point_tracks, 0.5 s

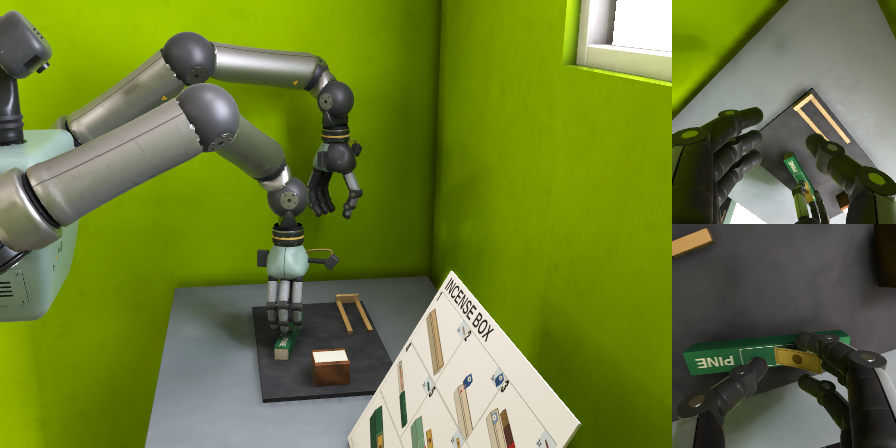R -91 179 1454, -1 98 20, -10 20 -98, 47, tips 0 -25 145, 23 20 147, 0 40 146, -23 20 147. L -1 -32 1646, 0 96 28, 80 17 -58, 40, tips 0 30 145, 23 -28 146, 0 -28 147, -23 -28 147. Base. Camera 637, 0 -96 -28
0: (287.1, 256.0, 1.430)
1: (290.0, 311.9, 1.487)
2: (284.4, 323.1, 1.422)
3: (0.000, -0.025, 0.145)
4: (0.023, 0.020, 0.147)
5: (0.000, 0.040, 0.146)
6: (-0.023, 0.020, 0.147)
10: (334.5, 152.9, 1.612)
11: (345.8, 210.1, 1.628)
12: (323.6, 205.8, 1.663)
13: (0.000, 0.030, 0.145)
14: (0.023, -0.028, 0.146)
15: (0.000, -0.028, 0.147)
16: (-0.023, -0.028, 0.147)
base: (0.000, 0.000, 0.000)

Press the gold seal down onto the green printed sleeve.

0: (287.9, 255.0, 1.439)
1: (288.5, 315.0, 1.471)
2: (286.3, 318.7, 1.445)
3: (0.000, 0.000, 0.133)
4: (0.023, 0.005, 0.141)
5: (0.000, 0.023, 0.144)
6: (-0.023, 0.005, 0.141)
10: (334.5, 153.0, 1.612)
11: (345.8, 210.2, 1.628)
12: (323.6, 205.8, 1.663)
15: (0.000, -0.028, 0.146)
16: (-0.023, -0.028, 0.146)
